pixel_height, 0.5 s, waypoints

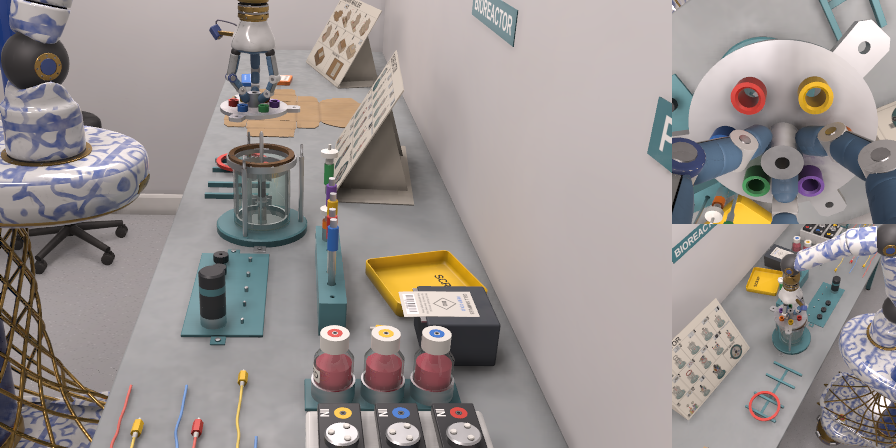R -152 399 1507, 0 100 -1, 85 1 53, 18, tips 0 -17 146, 14 9 146, -15 9 146. Base. Camera 668, 1 41 91, 100 -3 0

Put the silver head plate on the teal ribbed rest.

R239105215500500500485t500522488i473484480m526484481 B500500500
